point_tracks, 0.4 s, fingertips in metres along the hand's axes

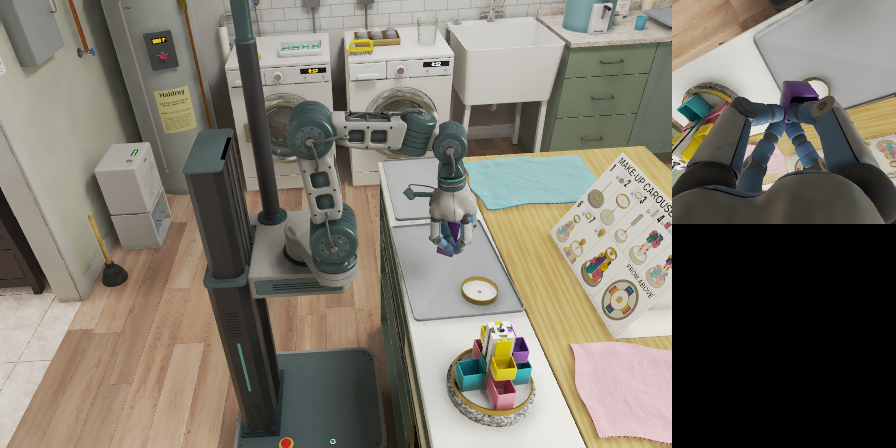R 275 51 1204, 16 84 52, 90 -33 27, 5, tips 0 -12 156, 13 0 157, 0 12 157, -8 0 156. Base. Camera 961, -5 -81 -59
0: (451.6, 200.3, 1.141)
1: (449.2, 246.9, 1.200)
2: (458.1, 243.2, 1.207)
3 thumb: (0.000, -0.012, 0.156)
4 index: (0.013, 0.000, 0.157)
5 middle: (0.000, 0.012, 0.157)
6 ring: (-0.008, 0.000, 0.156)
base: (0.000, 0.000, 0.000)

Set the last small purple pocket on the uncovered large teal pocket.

0: (452.2, 218.9, 1.056)
1: (455.9, 267.9, 1.112)
2: (465.5, 266.7, 1.107)
3 thumb: (0.000, -0.003, 0.152)
4 index: (-0.003, 0.000, 0.147)
5 middle: (0.000, -0.004, 0.147)
6 ring: (0.008, 0.000, 0.147)
